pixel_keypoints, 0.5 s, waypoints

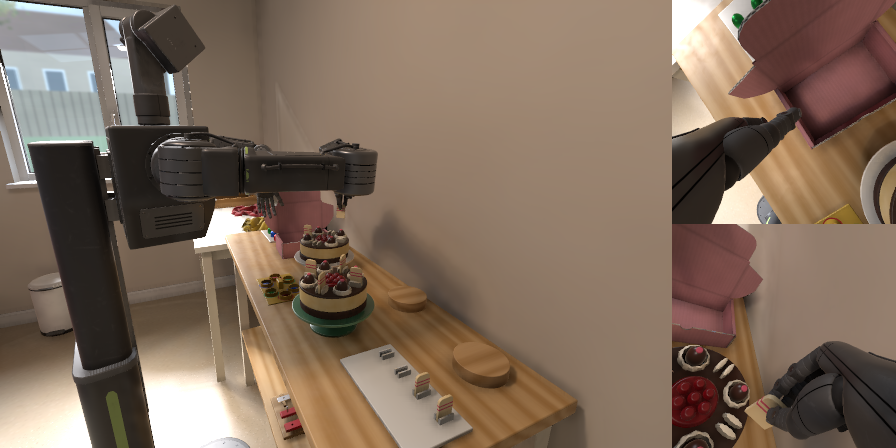R 17 -61 1098, 0 96 27, 36 -25 90, 1, tips 12 31 104, 20 46 106, 5 45 106, -9 36 48, -18 35 43. L -229 -64 1246, 36 84 -40, 34 -52 -79, 11, tips 58 -74 73, 25 -94 100, 5 -101 106, -16 -95 100, -35 -81 87. Base. Camera 486, 0 -96 -27

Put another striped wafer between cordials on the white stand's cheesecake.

R504443520503495524504494515t500507498i499497499m500496498r500500500l500500500 L430435499439471503438475496t500500500i500501501m500500500r500501501l500500500
